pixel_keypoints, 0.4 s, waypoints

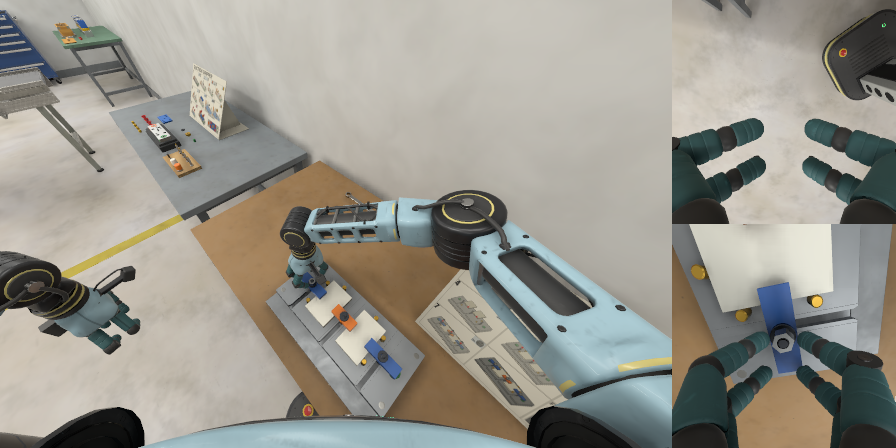R -78 150 643, 0 65 76, -83 42 -36, 24, tips 18 -20 131, 19 20 131, -19 20 131, -19 -19 131. L -449 218 479, -1 64 77, 82 44 -36, 29, tips 19 23 109, 19 -23 109, -19 -23 109, -19 23 109. Base. Head 0 50. Camera 669, 0 -64 -76

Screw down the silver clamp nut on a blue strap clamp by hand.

R464548487471572498466592479i500500500m500500500r500500500 L242620500297662498284639503t500501500i500499500m500500500r500500499 B500500500 E500500
